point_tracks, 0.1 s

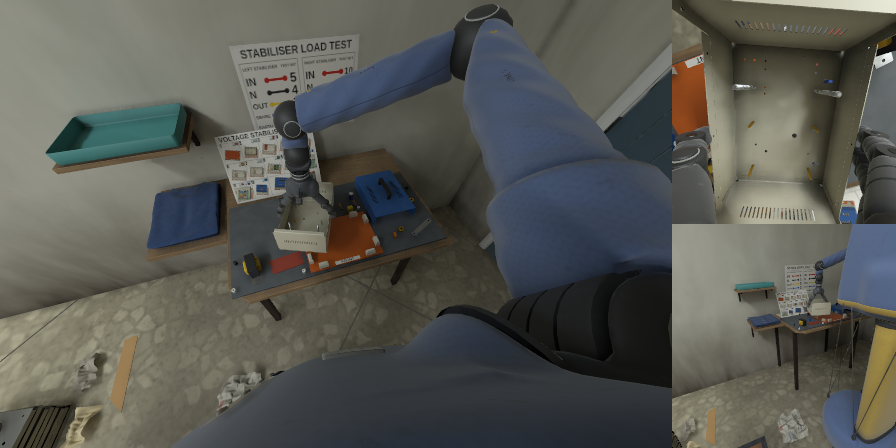R -112 -43 846, 0 60 80, -100 -7 5, 152, tips 0 -100 172, 15 98 174, -15 98 174. Base. Head -17 53. Camera 1581, 0 -60 -80
0: (301.7, 188.5, 0.750)
1: (328.1, 213.1, 0.842)
2: (283.0, 210.1, 0.850)
3: (0.000, -0.100, 0.172)
4: (0.015, 0.098, 0.174)
5: (-0.015, 0.098, 0.174)
base: (0.000, 0.000, 0.000)
head: (-0.300, 0.918)

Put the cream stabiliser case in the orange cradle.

0: (314.1, 190.3, 0.742)
1: (337.1, 221.8, 0.813)
2: (297.2, 205.6, 0.861)
3: (0.000, -0.076, 0.181)
4: (0.015, 0.077, 0.181)
5: (-0.015, 0.078, 0.181)
